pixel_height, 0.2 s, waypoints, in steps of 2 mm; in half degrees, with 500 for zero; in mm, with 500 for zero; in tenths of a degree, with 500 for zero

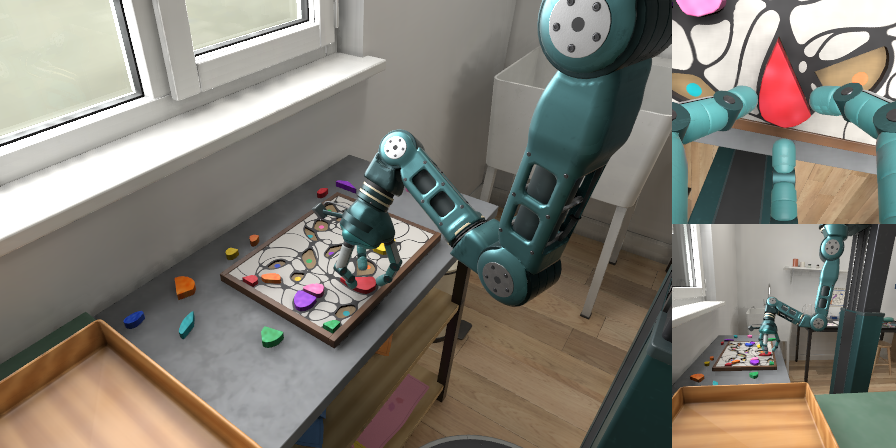R 51 617 701, 0 100 0, 80 0 60, 42, tips 0 -30 153, 25 15 152, -25 15 153. Base. Camera 1447, 0 58 81, 100 1 0

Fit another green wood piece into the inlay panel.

R361255424507493509499t500501500i499499500m500500500 B500500500
